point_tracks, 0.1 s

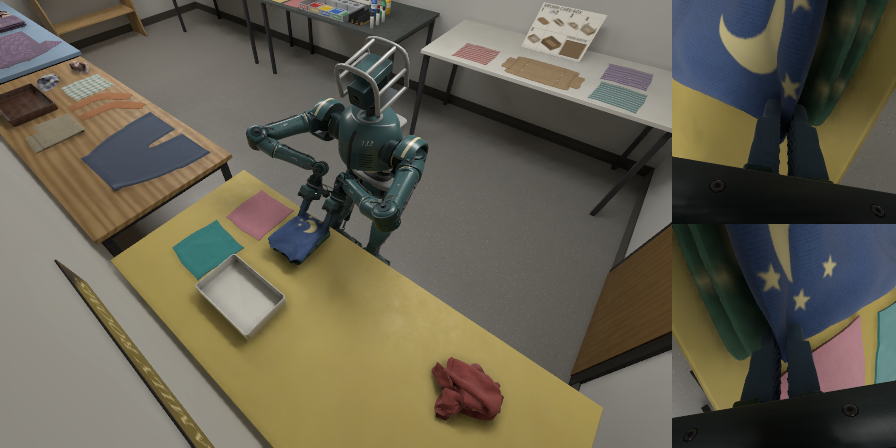R -146 -50 1392, -40 87 29, -49 7 -87, 7. L -43 9 1346, -39 87 30, 48 -8 87, 8. Base. Camera 1125, -2 -62 -78
0: (311.8, 186.8, 1.357)
1: (303.2, 211.5, 1.404)
2: (299.6, 211.7, 1.380)
10: (335.9, 199.8, 1.310)
11: (326.4, 225.0, 1.358)
12: (323.1, 225.5, 1.334)
base: (0.000, 0.000, 0.000)

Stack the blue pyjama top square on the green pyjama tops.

0: (311.8, 186.8, 1.357)
1: (303.2, 211.5, 1.404)
2: (299.6, 211.7, 1.381)
10: (335.9, 199.9, 1.310)
11: (326.4, 225.0, 1.357)
12: (323.0, 225.6, 1.334)
